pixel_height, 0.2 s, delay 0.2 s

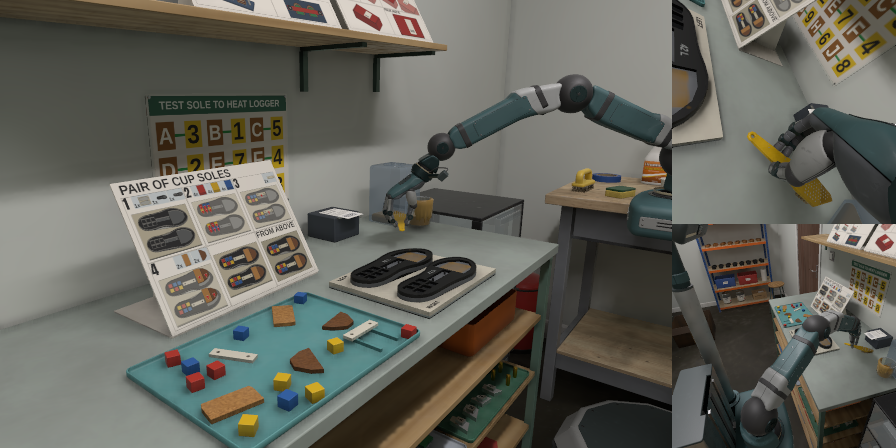R 184 352 1374, 4 100 5, -100 4 4, 15, tips 15 32 124, 23 62 125, 6 63 124. Base. Camera 422, 0 25 97, 100 0 0

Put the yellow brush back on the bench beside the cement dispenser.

R394228028512493496485t502523492i499490497m499487494 B500500500
